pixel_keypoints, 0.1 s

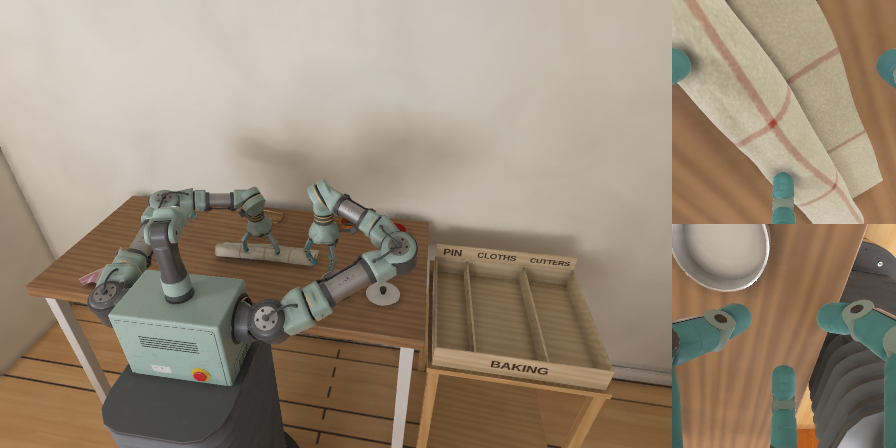R -33 115 1343, 2 84 55, -51 48 -72, 49, tips 0 -32 146, 28 16 147, -28 16 146. L -277 73 1654, 6 66 74, 16 -74 65, 125, tips 0 70 146, 61 -35 146, -60 -35 147. Base. Camera 1880, -2 -83 -55

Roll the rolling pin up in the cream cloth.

R487506500t500500500i500500500m500500500 L423493505433505502424544507t500500500i500500500m500500500 B500500500
